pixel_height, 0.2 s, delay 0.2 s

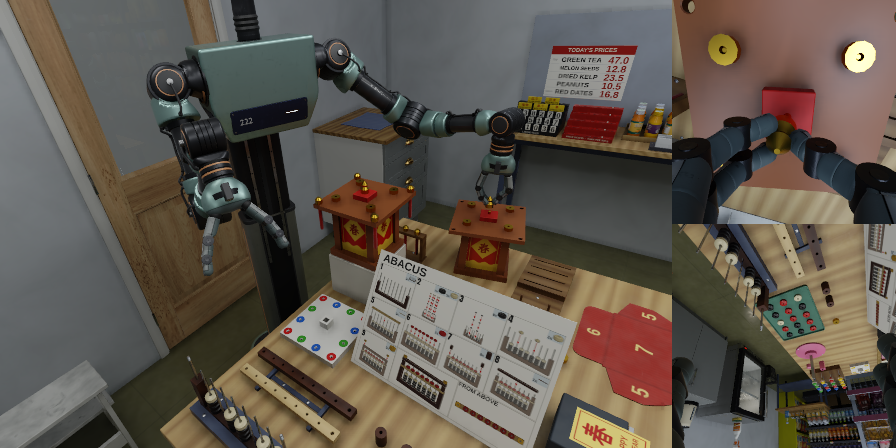R -204 398 575, 28 83 -49, 87 0 50, 126, tips 0 -75 146, 12 74 147, -12 74 147. L 426 551 998, -4 100 1, 91 4 -41, 7, tips 0 11 145, 12 -13 147, -12 -12 147. Base. Camera 795, -4 52 86, 100 8 0

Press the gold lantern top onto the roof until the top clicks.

R245252398i500500500m500500500 L492200239500500499493t500488495i500513494m500512495 B500500500
